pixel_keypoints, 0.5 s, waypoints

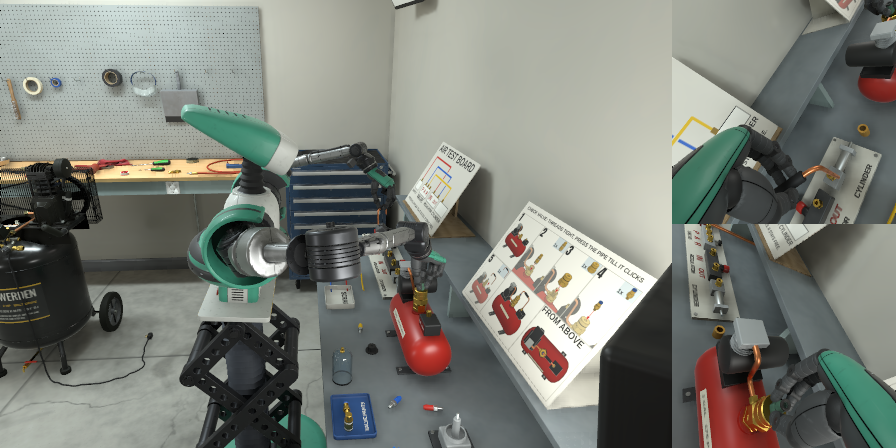R 237 167 1190, -1 93 36, 63 -28 72, 6, tips 15 36 124, 24 58 125, 5 56 125, -10 43 56, -22 42 50. L 169 -66 1568, 1 93 37, -89 -16 42, 8, tips 15 -35 124, 24 -58 125, 6 -58 125, -10 -43 56, -22 -42 51. Base. Camera 818, 0 -93 -37

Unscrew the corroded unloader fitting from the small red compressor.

R587528500581591498587584503t499499500i500502500m500503500r500500500l500500500 L546424500542471499548472501t501487496i499506498m500505498r500500500l501501500 B500500500
